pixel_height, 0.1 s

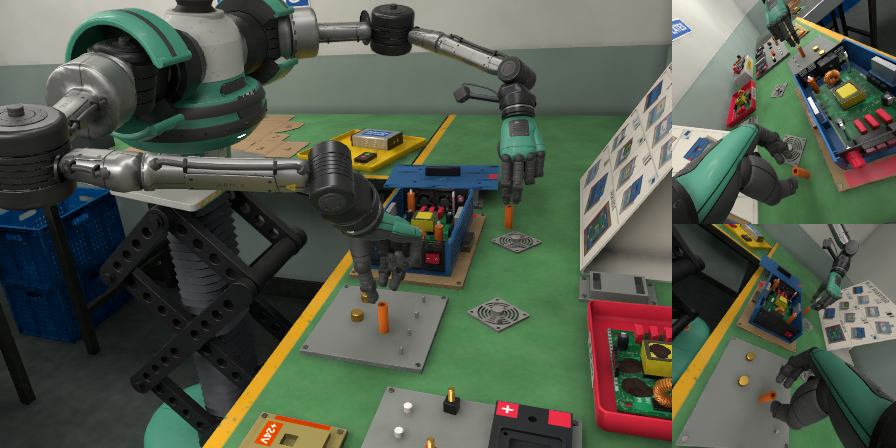R 27 410 698, 0 100 -1, 59 0 81, 25, tips 15 27 125, 24 66 125, 6 67 126, -10 41 66, -21 39 60. L 291 419 1021, 2 100 1, 19 -2 98, 26, tips 15 -26 125, 24 -67 125, 6 -67 125, -10 -40 66, -22 -39 60. Base. Camera 492, -3 41 91, 100 8 0

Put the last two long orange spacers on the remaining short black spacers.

R380292071500500500501t500500500l500499499 L509197062t499500500i500500500m500500500l500500499 B500500500
